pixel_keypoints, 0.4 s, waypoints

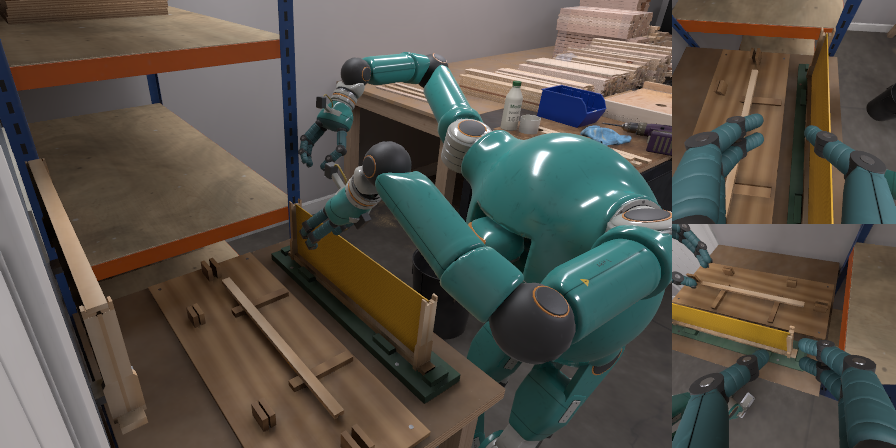R -45 -146 1119, -40 91 -10, -81 -29 51, 32, tips 0 -25 145, 12 24 147, -12 24 146. L -21 19 905, -42 46 79, 78 -27 57, 45, tips 0 31 145, 12 -30 147, -12 -30 146. Base. Camera 676, 0 -87 -50

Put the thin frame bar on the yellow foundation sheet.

R500338500487409502472403498t500501500i500500500m500500500 L467513488466560484434578482t500500500i500500500m500500500 B500500500
